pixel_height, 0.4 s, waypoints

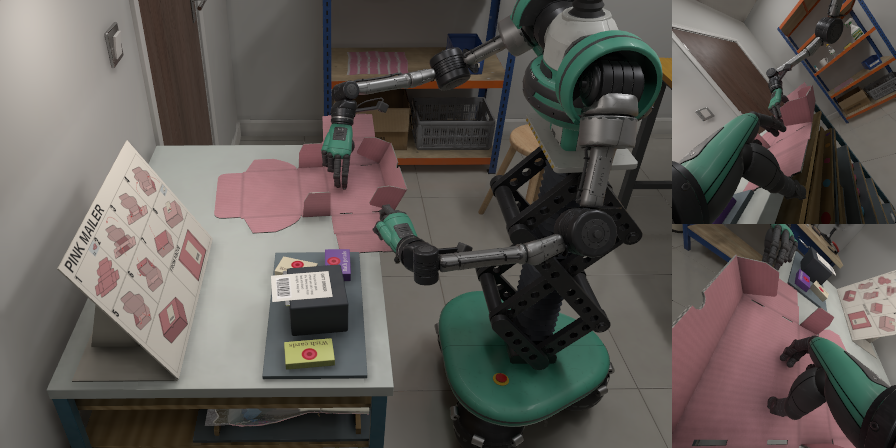R 21 884 1444, 0 100 0, -18 0 -98, 58, tips 15 11 124, 24 86 125, 6 83 125, -10 40 64, -21 39 59. L 130 878 1168, -19 77 61, 23 64 -73, 89, tips 15 5 125, 24 -98 126, 6 -99 125, -10 -40 66, -22 -39 59. Base. Camera 901, 0 58 81, 100 0 0

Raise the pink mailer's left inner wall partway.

R343180000503500499504t500498500i500500500m500502501r500500499l500500500 L388218055500500500490t500500500i500500500m500500500r500500500l500500500 B500500500
